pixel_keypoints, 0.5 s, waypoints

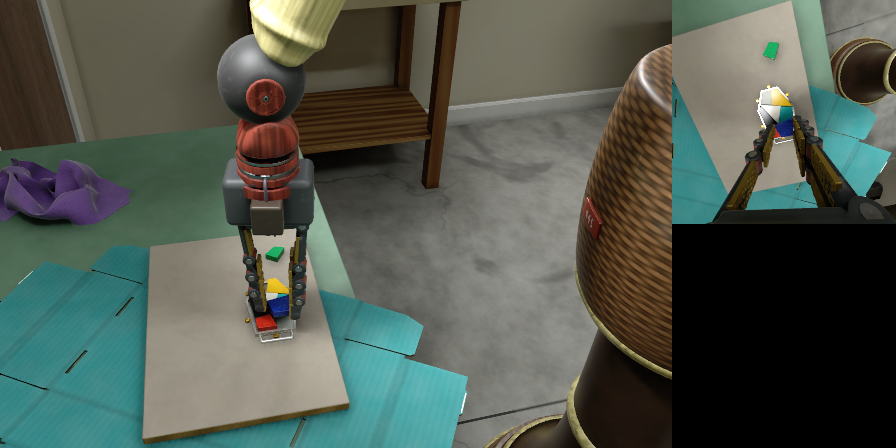R -70 85 751, 0 79 61, 100 0 0, 29. Camera 584, 0 -79 -61

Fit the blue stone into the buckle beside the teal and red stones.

R439494496426615495463613497
